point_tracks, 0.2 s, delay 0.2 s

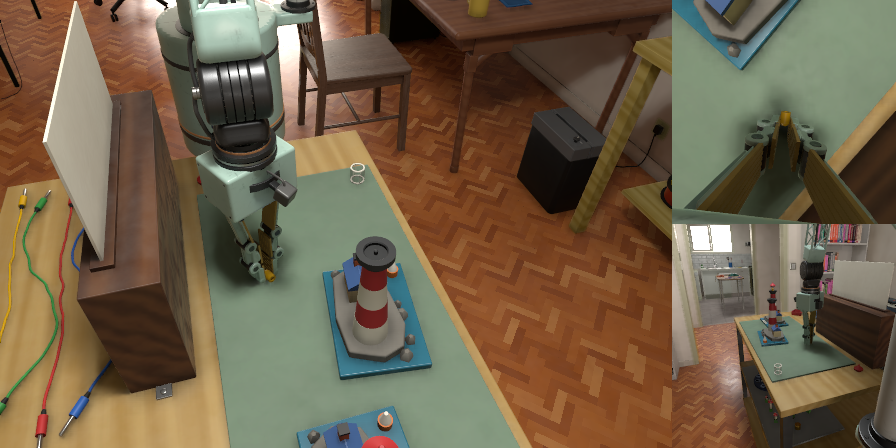R -126 71 883, 0 72 70, -73 48 -49, 13. Camera 696, 0 -72 -69
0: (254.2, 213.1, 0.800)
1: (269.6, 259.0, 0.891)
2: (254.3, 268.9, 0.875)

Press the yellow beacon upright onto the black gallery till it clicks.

0: (253.4, 208.3, 0.793)
1: (267.7, 256.0, 0.883)
2: (255.1, 264.1, 0.869)
